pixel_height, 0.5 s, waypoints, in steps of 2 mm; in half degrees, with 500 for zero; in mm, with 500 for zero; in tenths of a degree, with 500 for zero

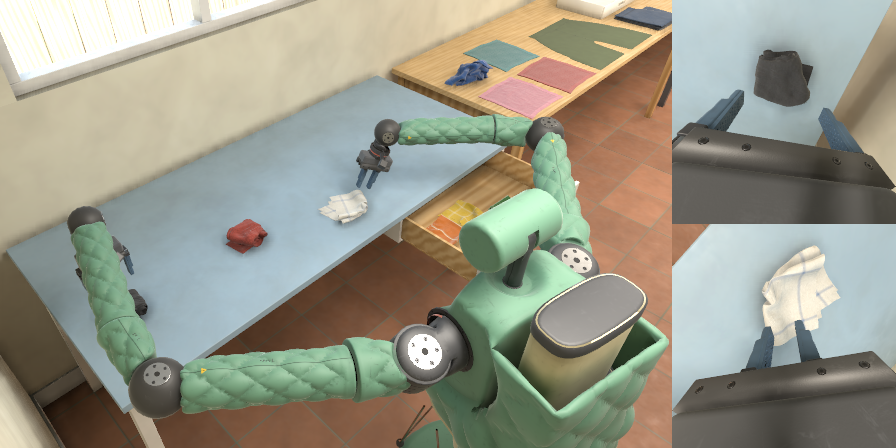R 88 1142 1512, -35 93 -11, -89 -37 -28, 31. L -627 1091 1016, 0 100 1, -73 1 -68, 105. Base. Camera 2031, -1 66 75, 100 1 0

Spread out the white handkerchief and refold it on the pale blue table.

R332180437511503461504 L110279470500500500500 B500500500
